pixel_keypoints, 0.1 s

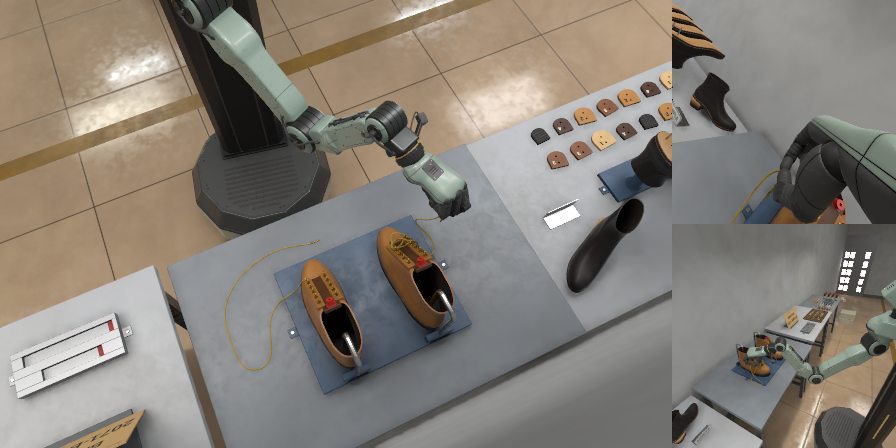R 259 -30 1147, 23 64 73, 70 41 -58, 0, tips 23 48 129, 25 63 131, 8 54 76, -13 52 68. Camera 1236, -2 -39 -92

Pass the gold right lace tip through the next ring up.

R613430518614477520622482521t501509495i502491494m500499500r500499500
